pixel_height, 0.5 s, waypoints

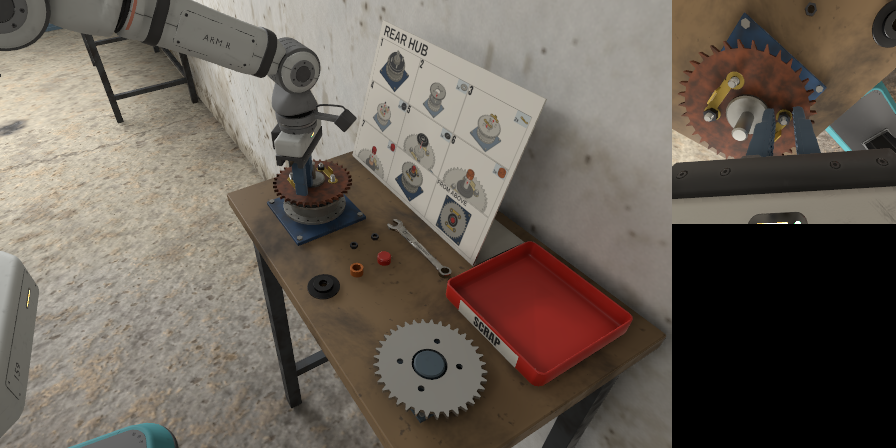R -81 509 713, 0 100 0, -27 0 -96, 19. Base. Camera 605, -3 65 76, 100 4 0

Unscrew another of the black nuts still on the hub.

R301184096500639500500 B500500500
